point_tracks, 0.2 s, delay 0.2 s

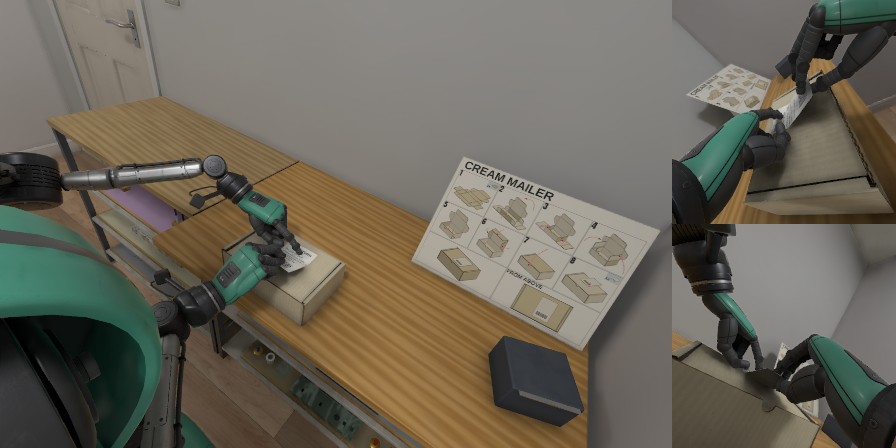R -124 76 661, 56 6 83, 45 -85 -25, 0, tips 15 38 124, 24 51 125, 6 52 125, -10 43 56, -22 42 51. L -145 53 769, 14 83 54, -94 -6 35, 0, tips 33 -78 94, 30 -118 117, 5 -40 64, -10 -37 58, -22 -37 55. Base. Camera 1354, 14 -77 -62
0: (225.8, 262.6, 0.562)
1: (272.8, 263.9, 0.663)
2: (276.8, 255.8, 0.658)
3: (0.015, 0.038, 0.124)
4: (0.024, 0.051, 0.125)
5: (0.006, 0.052, 0.125)
6: (-0.010, 0.043, 0.056)
7: (-0.022, 0.042, 0.051)
10: (260.9, 201.6, 0.704)
11: (270.7, 244.7, 0.772)
12: (278.0, 245.5, 0.765)
13: (0.033, -0.078, 0.094)
14: (0.030, -0.118, 0.117)
15: (0.005, -0.040, 0.064)
16: (-0.010, -0.037, 0.058)
17: (-0.022, -0.037, 0.055)
base: (0.000, 0.000, 0.000)

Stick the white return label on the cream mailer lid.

0: (224.8, 262.4, 0.558)
1: (270.9, 266.4, 0.662)
2: (277.5, 253.0, 0.654)
3: (0.015, 0.029, 0.124)
4: (0.024, 0.061, 0.126)
5: (0.006, 0.062, 0.125)
6: (-0.010, 0.042, 0.058)
7: (-0.021, 0.040, 0.053)
10: (262.0, 205.1, 0.709)
11: (269.8, 247.2, 0.779)
12: (277.1, 248.2, 0.772)
13: (0.033, -0.078, 0.095)
14: (0.026, -0.096, 0.126)
15: (0.005, -0.040, 0.065)
16: (-0.010, -0.038, 0.058)
